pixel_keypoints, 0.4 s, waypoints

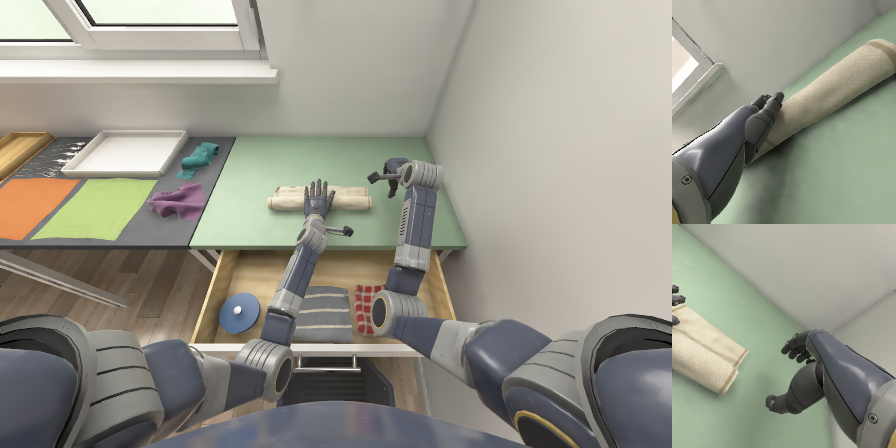R 173 -132 732, -1 37 93, -3 -93 37, 70, tips 15 5 124, 21 89 125, 4 90 125, -13 90 122, -27 88 109. L -48 -49 825, 2 8 100, 1 100 -8, 29, tips 54 -104 74, 27 -143 97, 4 -154 102, -18 -144 98, -40 -123 85. Base. Head 0 54. Camera 1426, 0 -58 -81

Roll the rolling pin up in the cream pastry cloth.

R561404502553458499550419504t500500500i500500500m500500500r500500500l499503499 L483464522486485518486462520t504504504i500500500m500500500r500500500l500500500 B500500500
